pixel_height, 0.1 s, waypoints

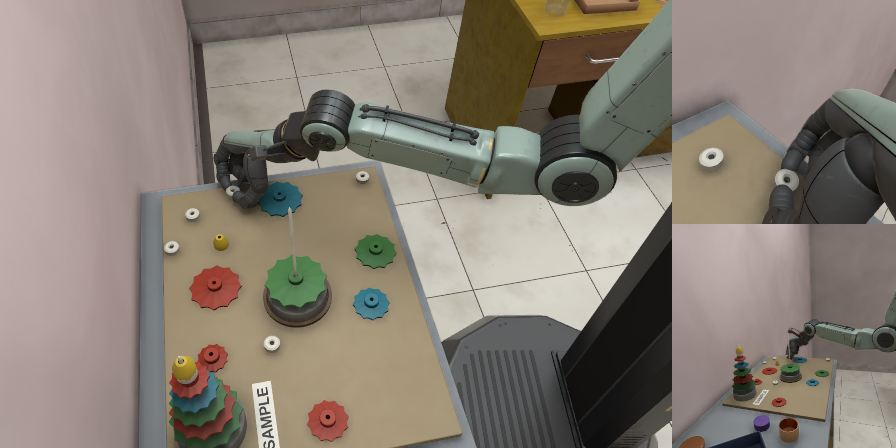R -177 769 665, -36 90 -26, -59 0 81, 6, tips 22 37 128, 24 72 131, 8 52 82, -14 49 73. Camera 782, 0 79 62, 100 0 0

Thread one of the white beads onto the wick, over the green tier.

R232188054500499500494t500505498i501494497m500500496r500501498
